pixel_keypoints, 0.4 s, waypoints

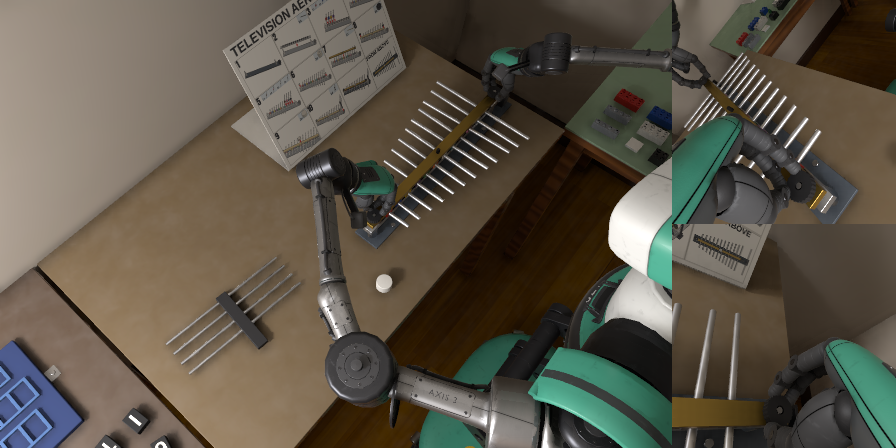R 357 -303 1253, -1 49 87, -38 -81 45, 21, tips 14 26 124, 25 61 126, 6 62 125, -10 43 55, -22 42 51. L 76 -29 1094, 0 47 89, -89 40 -20, 0, tips 7 -42 121, 25 -61 127, 5 -52 123, -10 -42 57, -22 -42 51. Base. Camera 1835, 0 -48 -87

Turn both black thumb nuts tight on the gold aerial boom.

R671239499662310497650288500t500497500i500503500m501504500r500500500l500500500 L541434502524493497550476504t508527504i498487498m501480503r500501506l501502507 B500500501
